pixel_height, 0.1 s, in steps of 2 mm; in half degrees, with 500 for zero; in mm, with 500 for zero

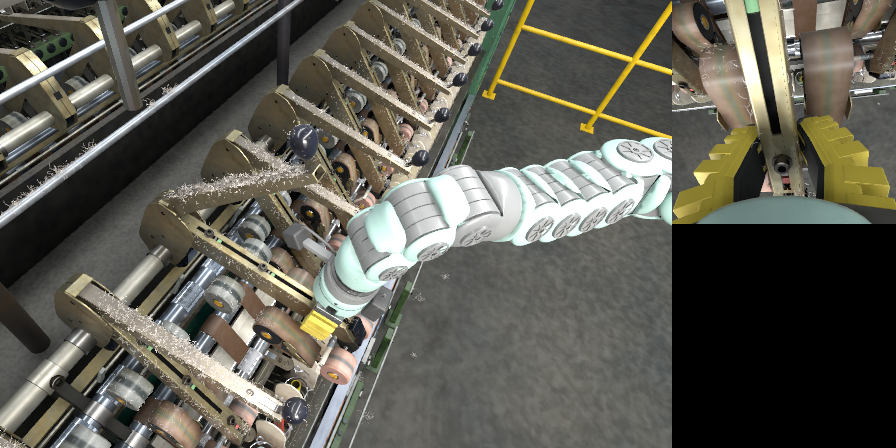R 45 535 292, -24 97 7, 39 3 92, 21. Camera 1879, 9 76 64, 99 -12 0

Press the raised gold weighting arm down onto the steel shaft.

R313321656502501512480
